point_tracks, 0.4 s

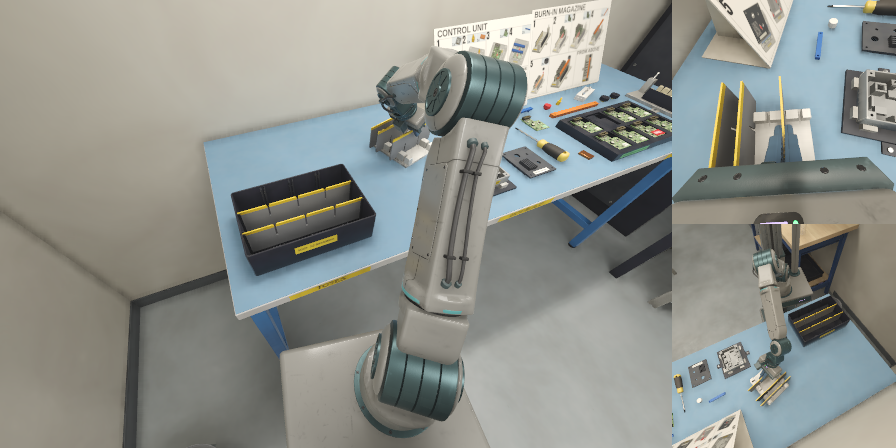R 248 -289 854, 48 19 86, 64 60 -49, 2. Camera 563, 0 -62 -78
0: (404.7, 109.2, 0.751)
1: (412.0, 128.6, 0.860)
2: (417.5, 131.7, 0.849)

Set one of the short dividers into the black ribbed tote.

0: (410.1, 79.4, 0.686)
1: (417.2, 104.5, 0.795)
2: (422.9, 107.3, 0.785)
